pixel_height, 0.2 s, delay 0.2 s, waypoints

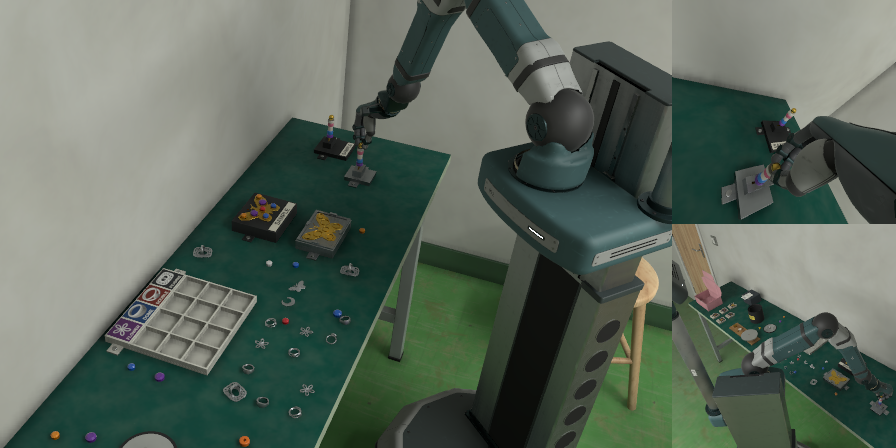R 127 978 1649, -9 99 -5, -38 2 93, 3, tips 13 37 123, 24 57 126, 7 52 124. Base. Camera 1083, 4 60 80, 100 -6 0

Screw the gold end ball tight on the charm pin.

R362141105497507503497t506514495i498489496m499496498 B500500499
